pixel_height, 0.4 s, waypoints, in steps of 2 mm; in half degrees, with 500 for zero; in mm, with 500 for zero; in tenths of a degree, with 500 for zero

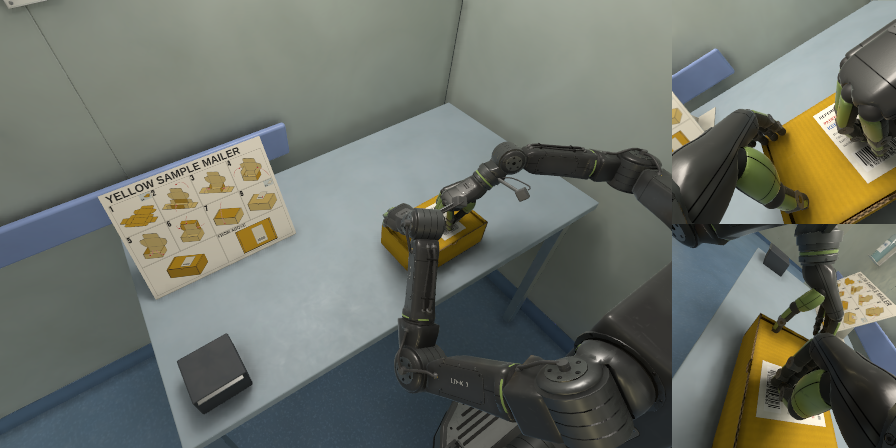R 262 811 695, -15 99 -5, -94 -16 -30, 0, tips 10 43 119, 22 48 125, 2 52 126, -12 51 122, -28 53 109. L 152 810 671, 16 97 16, 46 7 -89, 83, tips 15 2 124, 21 -96 125, 4 -96 125, -13 -96 121, -27 -95 107. Base. Camera 1687, -4 75 66, 100 5 0

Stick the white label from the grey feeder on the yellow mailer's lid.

R455228435499500499501t503528485i497483492m501490495r500500500l500500500 L408235432497499498501t501499501i500500500m498494501r500500500l500499500 B500500500
